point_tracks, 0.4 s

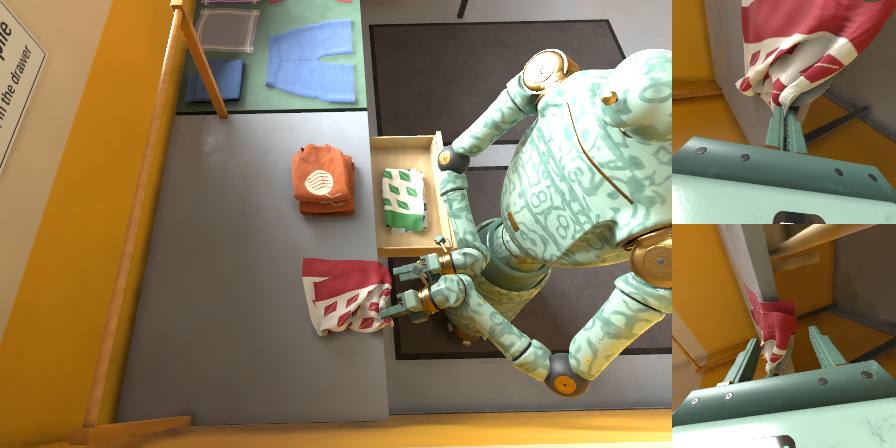R 191 149 1132, -92 26 31, 38 34 86, 67. L 137 250 1054, -77 41 49, 62 31 72, 4. Base. Camera 1896, -1 -41 -91
0: (440.3, 264.4, 1.095)
1: (396.0, 270.1, 1.095)
2: (403.1, 276.8, 1.170)
10: (423.3, 300.3, 0.995)
11: (387.1, 314.5, 1.063)
12: (382.5, 313.2, 1.045)
base: (0.000, 0.000, 0.000)

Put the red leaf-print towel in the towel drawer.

0: (440.3, 264.6, 1.097)
1: (396.0, 270.0, 1.095)
2: (403.1, 277.0, 1.173)
10: (423.3, 300.3, 0.995)
11: (386.7, 314.4, 1.061)
12: (382.9, 313.3, 1.047)
